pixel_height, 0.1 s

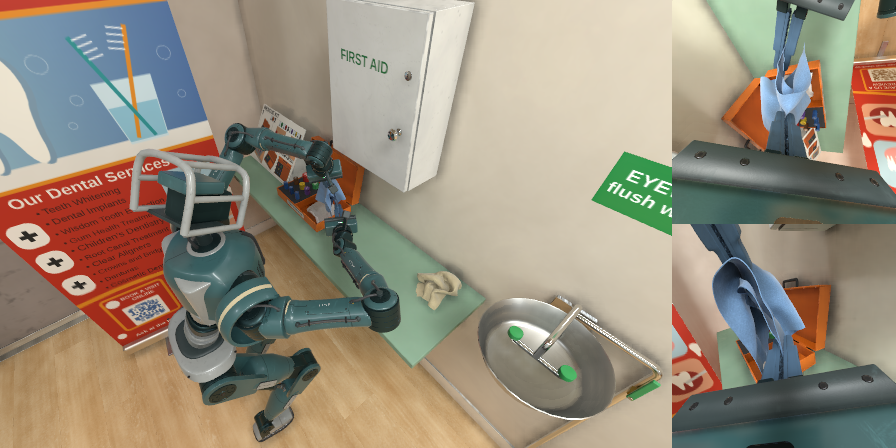R -20 746 873, -10 1 99, 99 -4 10, 2. L -53 645 890, 6 87 50, -99 12 -10, 2. Base. Camera 935, -3 69 73, 100 4 0

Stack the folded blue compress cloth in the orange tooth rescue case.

R338206195502500487498 L326183291500500500498 B500500500
